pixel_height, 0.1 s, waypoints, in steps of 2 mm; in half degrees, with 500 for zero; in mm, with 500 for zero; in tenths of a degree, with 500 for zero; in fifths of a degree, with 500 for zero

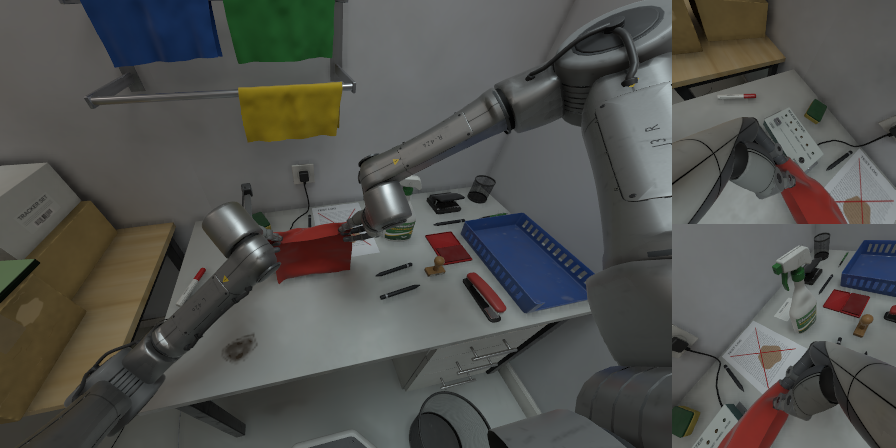R 24 481 490, -72 64 27, 68 54 50, 0, tips 18 45 135, 25 55 136, 7 50 135, -11 52 132. L -162 481 452, 54 64 54, 82 -54 -18, 0, tips 17 -43 135, 26 -52 135, 7 -51 135, -11 -51 132. Base. Head -11 43. Camera 1413, 0 68 73, 100 0 0

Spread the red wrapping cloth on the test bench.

R345238457503500500500t503530485i495480490m499492496r500501500 L276248457495500499500t504468486i494516493m498508496r500500500 B500500500 E497499
